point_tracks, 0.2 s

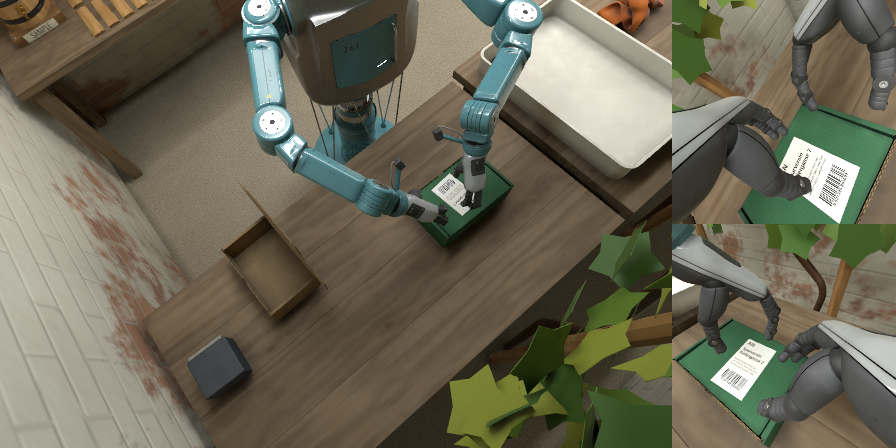R 245 -62 1058, 35 -27 89, 80 59 -14, 65, tips 15 11 124, 21 83 125, 1 100 126. L 331 -96 1065, 1 21 98, -24 -95 21, 68, tips 15 -9 125, 21 -88 125, 3 -96 126. Base. Camera 1927, -11 -36 -93
0: (420.6, 210.7, 0.950)
1: (414.8, 190.1, 1.063)
2: (441.6, 208.9, 1.052)
3: (0.015, 0.011, 0.124)
4: (0.021, 0.083, 0.125)
5: (0.001, 0.100, 0.126)
10: (475.4, 171.7, 0.947)
11: (455.3, 171.6, 1.074)
12: (465.3, 202.5, 1.055)
13: (0.015, -0.009, 0.125)
14: (0.021, -0.088, 0.125)
15: (0.003, -0.096, 0.126)
base: (0.000, 0.000, 0.000)

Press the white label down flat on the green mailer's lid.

0: (407.1, 202.6, 0.923)
1: (402.8, 182.4, 1.036)
2: (429.6, 201.2, 1.025)
3: (0.015, 0.008, 0.124)
4: (0.021, 0.085, 0.125)
5: (0.004, 0.086, 0.125)
10: (481.4, 152.9, 0.931)
11: (460.5, 155.7, 1.056)
12: (470.2, 185.0, 1.040)
13: (0.015, -0.009, 0.124)
14: (0.021, -0.086, 0.125)
15: (0.004, -0.087, 0.125)
